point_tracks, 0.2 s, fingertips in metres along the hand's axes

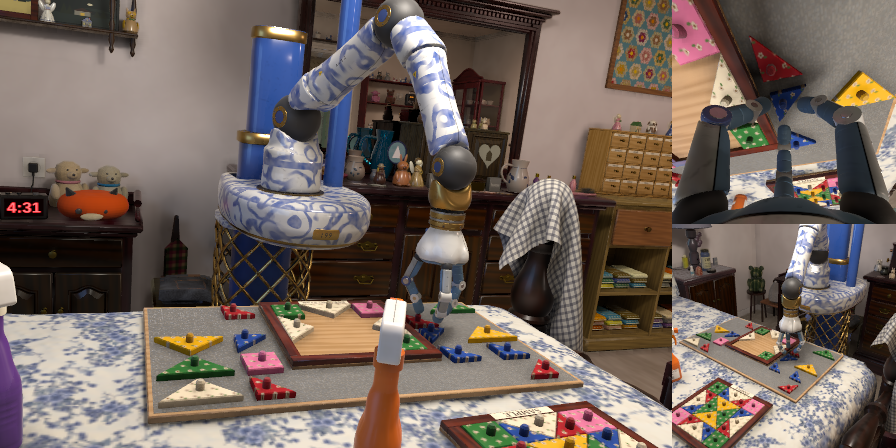R 173 151 1009, -10 98 19, 89 17 -42, 36, tips 0 -26 146, 22 13 147, -22 13 147. Base. Camera 388, 10 -98 -20
0: (442.4, 242.6, 0.986)
1: (418.2, 304.9, 1.020)
2: (448.5, 312.2, 0.997)
3 thumb: (0.000, -0.026, 0.146)
4 index: (0.022, 0.013, 0.147)
5 middle: (-0.022, 0.013, 0.147)
base: (0.000, 0.000, 0.000)

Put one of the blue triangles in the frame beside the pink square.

0: (441.0, 250.6, 0.988)
1: (419.1, 313.0, 1.021)
2: (444.7, 319.4, 1.001)
3 thumb: (0.000, -0.020, 0.146)
4 index: (0.017, 0.010, 0.147)
5 middle: (-0.017, 0.010, 0.147)
